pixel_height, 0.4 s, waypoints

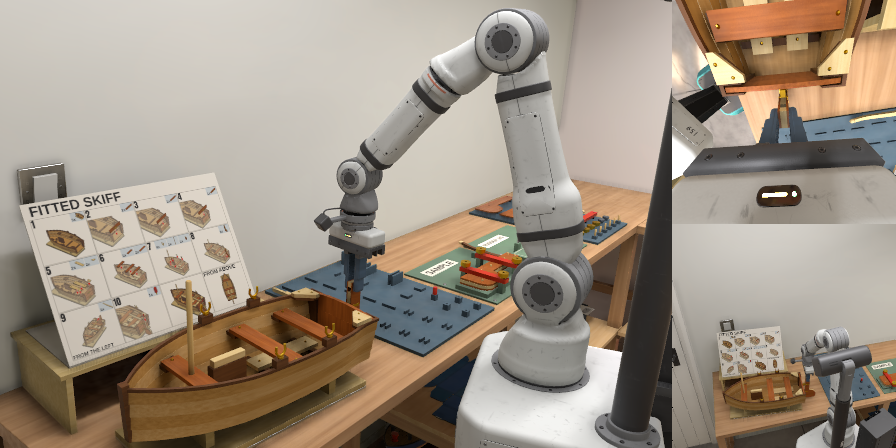R 55 517 1230, 0 100 0, -70 0 71, 13. Camera 698, 1 30 95, 100 -4 0

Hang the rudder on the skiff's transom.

R353283180500500500517
